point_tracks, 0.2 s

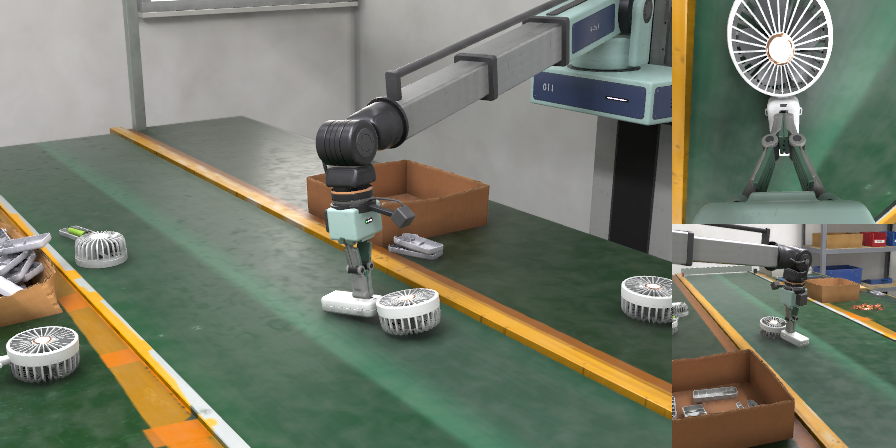R 41 100 1392, 11 97 22, -60 24 -76, 0. Camera 558, -1 -95 -30
0: (353.3, 212.2, 1.366)
1: (365.0, 285.7, 1.400)
2: (357.6, 289.5, 1.385)

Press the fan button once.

0: (353.0, 201.7, 1.363)
1: (365.0, 275.6, 1.397)
2: (357.6, 279.4, 1.382)
